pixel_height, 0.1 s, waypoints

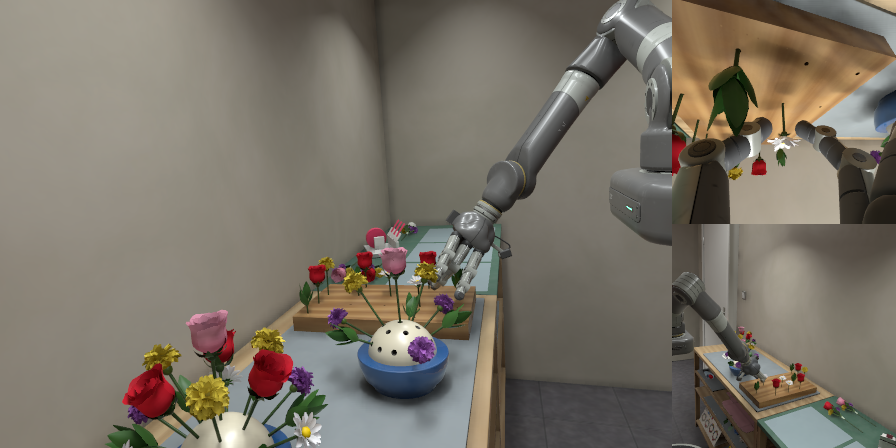R 205 318 1041, -65 76 -3, -8 -11 -99, 26, tips 0 -26 176, 30 123 159, 0 23 178, -30 125 156. Base. Camera 426, -1 16 99, 100 9 0

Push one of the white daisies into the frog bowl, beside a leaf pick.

R430283097500500498499t500500500i500502498m500500500r500500499 B500500500
